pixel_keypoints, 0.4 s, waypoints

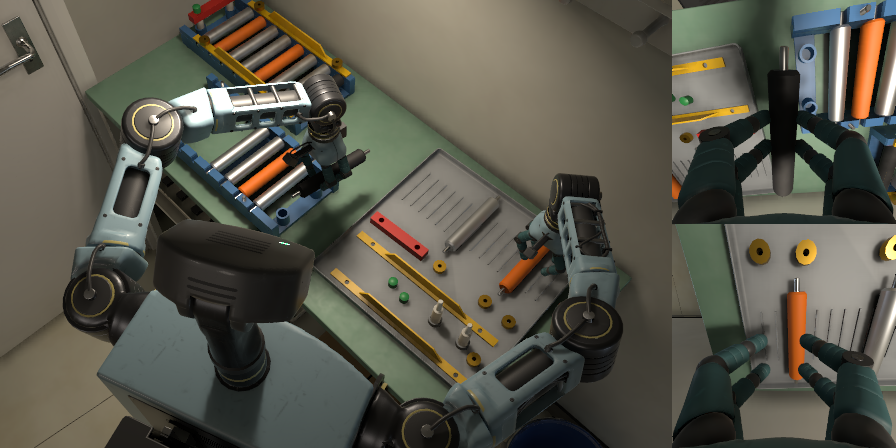R 405 65 1332, 0 53 85, -70 -60 37, 32, tips 19 -25 131, 19 24 131, -19 24 130, -19 -24 131. L -22 -101 1367, 0 53 85, -60 -68 42, 22, tips 19 18 130, 19 -20 130, -19 -20 130, -19 18 130. Base. Camera 1264, 0 -53 -85

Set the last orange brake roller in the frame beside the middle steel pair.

R720501500712559501694537499t500501500i500500500m500500500r500500501 L488368499485419497492432502t500473486i500542472m500542472r500459473 B500506514
